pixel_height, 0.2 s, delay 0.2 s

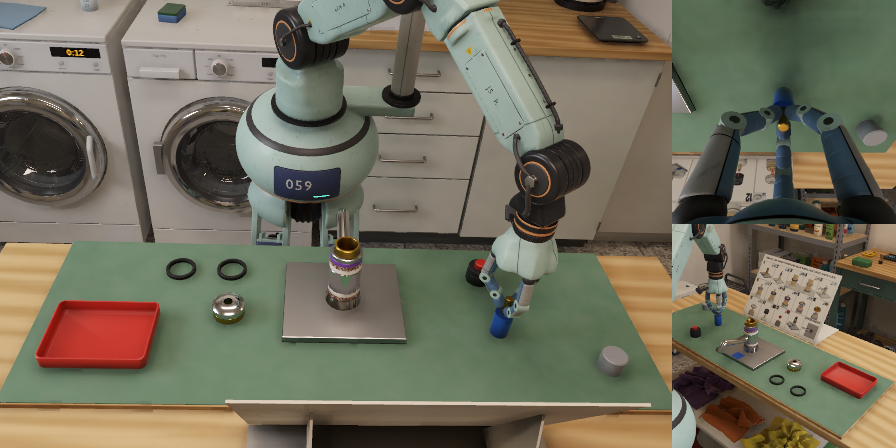R 311 685 688, -1 100 0, 88 1 -48, 6, tips 0 -11 146, 9 5 147, -11 6 147. Base. Camera 764, 3 62 79, 100 -5 0

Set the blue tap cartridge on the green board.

R507302079500500500513t500491500i508505500m493504500 B500500500
